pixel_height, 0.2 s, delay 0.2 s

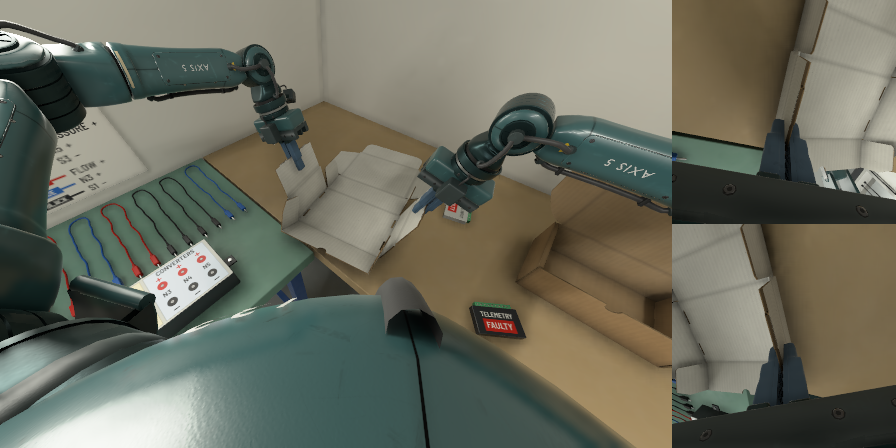R 175 342 312, -30 94 17, 82 34 -47, 2. L -94 344 462, 29 94 -16, 83 -33 -46, 2. Base. Head 14 52. Camera 463, 0 78 62, 100 0 0

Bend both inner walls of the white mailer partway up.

R419207121500500501498 L298164119499501499498 B500500500
